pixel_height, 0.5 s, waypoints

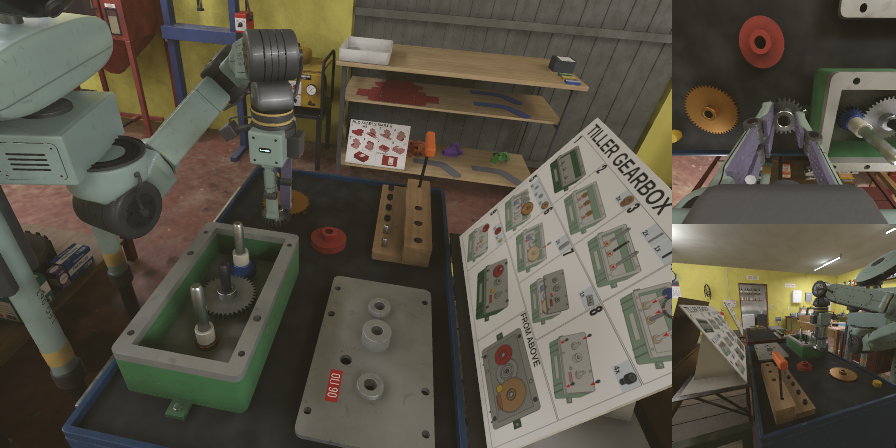R -84 385 593, 0 100 0, -17 0 -98, 25. Base. Camera 480, 3 58 81, 100 -6 0

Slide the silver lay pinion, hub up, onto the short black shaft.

R246192172500500500475 B500500500
